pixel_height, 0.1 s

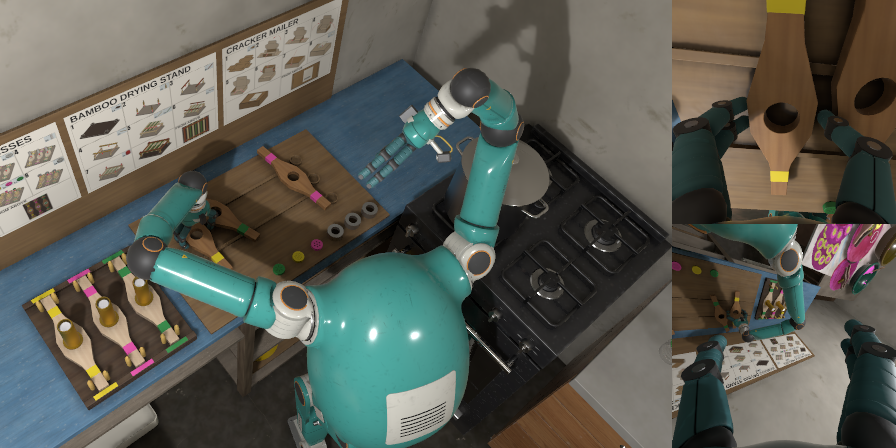R 210 964 776, -62 75 -25, -29 -51 -81, 126, tips 0 -75 146, 12 74 147, -12 74 147. L -190 1567 959, 0 100 -1, 73 1 68, 75, tips 0 47 145, 12 -45 147, -12 -45 147. Base. Camera 1600, 11 83 54, 99 -13 0

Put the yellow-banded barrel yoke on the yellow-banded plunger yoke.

R375165636i500500500m500500500 L196233032500500500492t500495500i500504500m500504500 B500500500
